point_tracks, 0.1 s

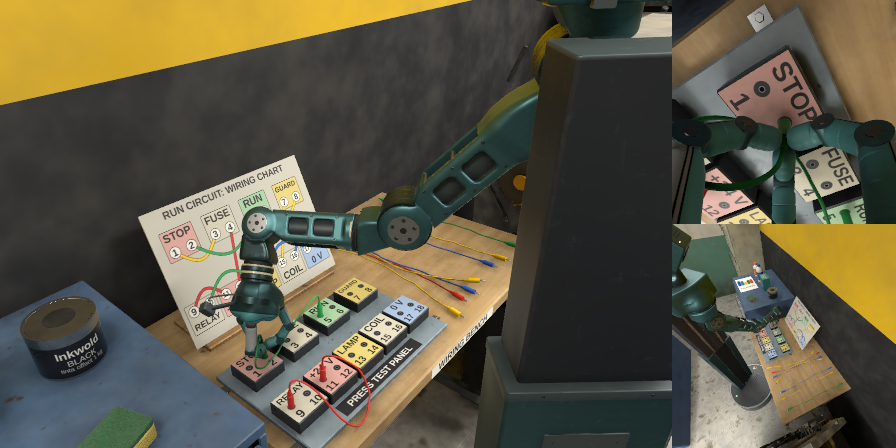R -141 241 1008, 3 88 48, 20 -48 86, 6, tips 0 -11 137, 10 6 137, -9 5 137. Base. Camera 757, -4 -87 -48
0: (255.9, 297.1, 0.950)
1: (260.2, 351.6, 0.997)
2: (264.5, 342.4, 1.019)
3: (0.000, -0.011, 0.137)
4: (0.010, 0.006, 0.137)
5: (-0.009, 0.005, 0.137)
base: (0.000, 0.000, 0.000)

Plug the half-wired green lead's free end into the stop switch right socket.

0: (256.0, 297.6, 0.951)
1: (260.7, 350.9, 1.000)
2: (264.0, 343.9, 1.017)
3: (0.000, -0.002, 0.127)
4: (-0.005, -0.003, 0.121)
5: (0.005, -0.003, 0.121)
